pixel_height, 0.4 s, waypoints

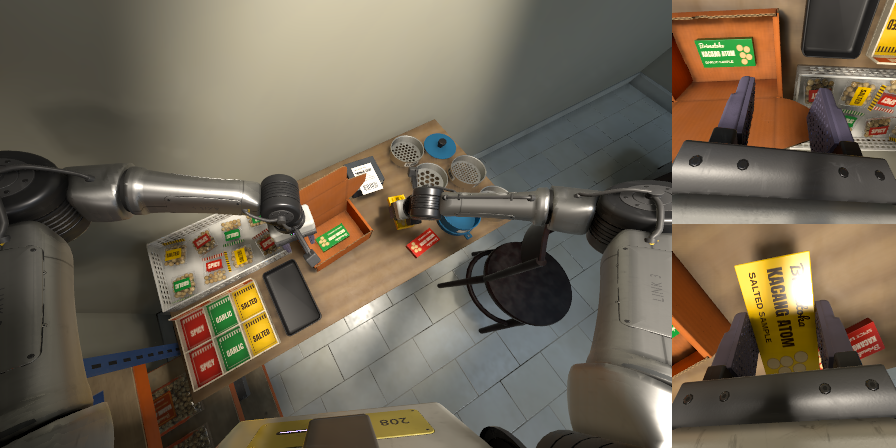R 208 676 312, -7 94 34, 98 0 21, 53. L -94 560 177, 5 99 -13, -93 1 -36, 50. Base. Head -5 69. Camera 794, 0 93 37, 100 0 0

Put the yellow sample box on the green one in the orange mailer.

R382214138500551500497 L289235242506551500500 B500500500
